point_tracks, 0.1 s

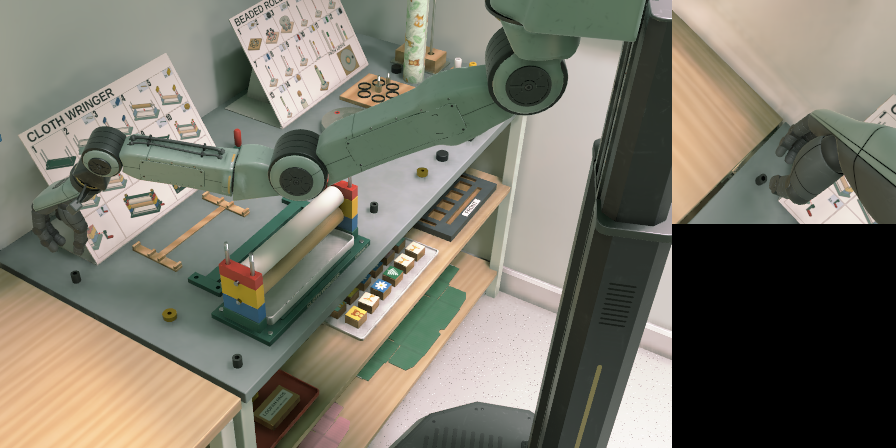R -523 39 1613, 0 79 61, -93 -22 29, 30, tips 19 31 149, 31 81 150, 8 80 149, -13 48 80. Base. Camera 1119, 0 -79 -62
0: (52.9, 192.9, 1.539)
1: (76.8, 245.9, 1.605)
2: (55.2, 240.0, 1.620)
3: (0.019, 0.031, 0.149)
4: (0.031, 0.081, 0.150)
5: (0.008, 0.080, 0.149)
6: (-0.013, 0.048, 0.080)
base: (0.000, 0.000, 0.000)

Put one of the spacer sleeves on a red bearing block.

0: (54.7, 199.9, 1.549)
1: (78.3, 252.3, 1.615)
2: (56.9, 246.4, 1.630)
3: (0.020, 0.031, 0.148)
5: (0.008, 0.081, 0.150)
6: (-0.014, 0.048, 0.080)
